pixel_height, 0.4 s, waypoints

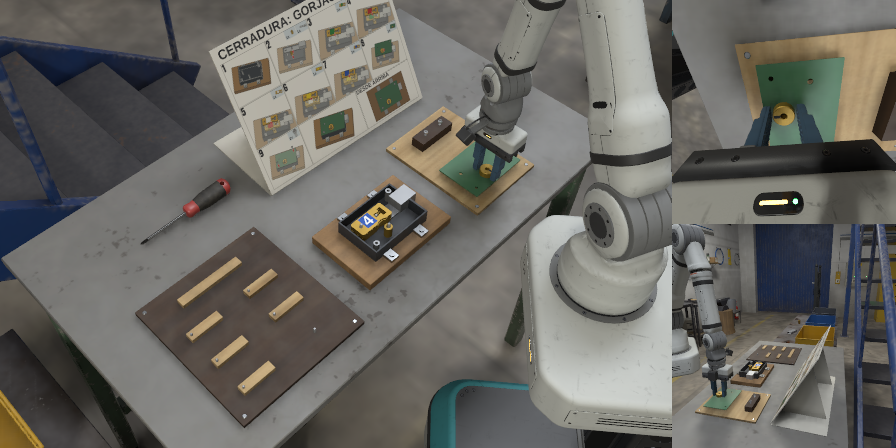R 296 1098 1013, 0 100 0, -70 0 71, 32. Base. Camera 1124, 0 78 62, 100 0 0

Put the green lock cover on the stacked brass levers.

R486166030500500500468 B500500500
